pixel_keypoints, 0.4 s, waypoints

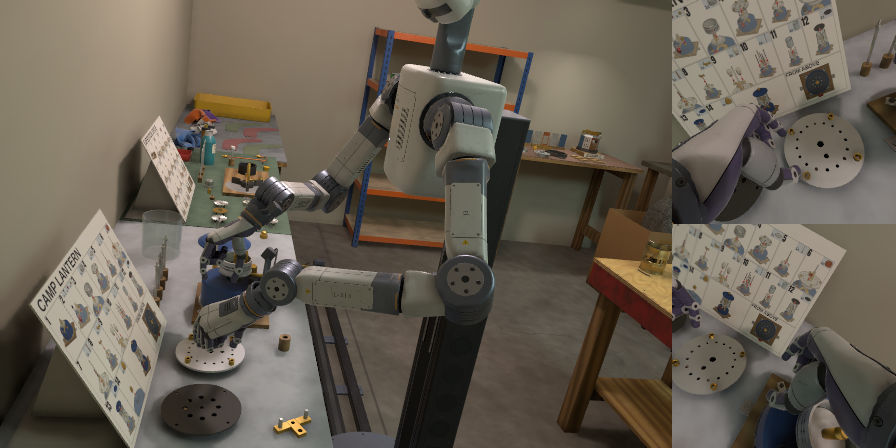R -264 117 1333, -14 99 4, -94 -12 -33, 32, tips 15 14 124, 15 79 125, 6 44 74, -10 40 66, -22 39 60. L -237 235 1171, -20 76 62, 97 8 23, 31, tips 15 -15 124, 15 -79 125, 6 -44 74, -10 -40 66, -21 -39 60. Base. Camera 1538, 15 -93 -33

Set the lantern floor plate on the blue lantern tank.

R378555482386636477362634479t500500500i500500500m500500499r500500500l500501499 L384643489393702491363702487t500501500i500499500m500500499r500500500l500500500 B500500500
